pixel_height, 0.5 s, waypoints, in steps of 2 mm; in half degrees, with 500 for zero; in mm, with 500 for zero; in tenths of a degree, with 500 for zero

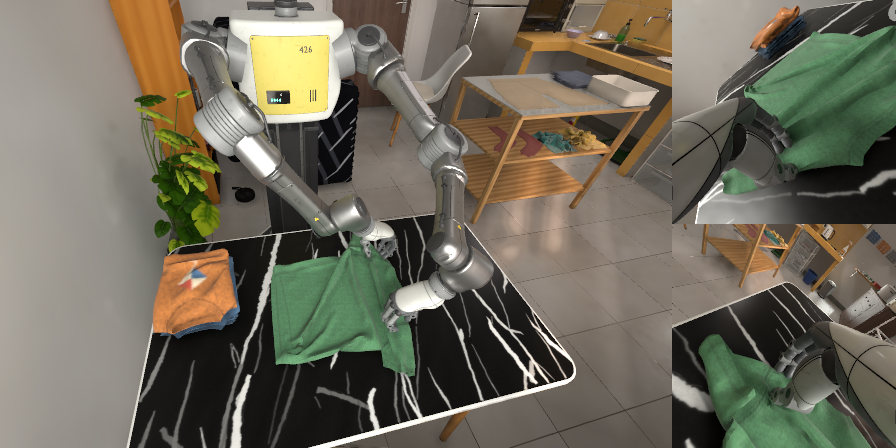R 149 709 657, 0 100 0, 92 0 39, 23, tips 15 31 134, 25 70 136, 7 70 135, -11 71 131. L 194 710 432, 0 100 0, 99 0 16, 23, tips 15 -31 134, 25 -71 135, 7 -71 135, -11 -71 131. Base. Camera 1461, 3 67 74, 100 -4 0

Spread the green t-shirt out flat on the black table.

R374251375500500500499t500500500i500500500m500500500r500500500 L399318372500500500501t500500500i500500500m500500500r500500500 B500500500
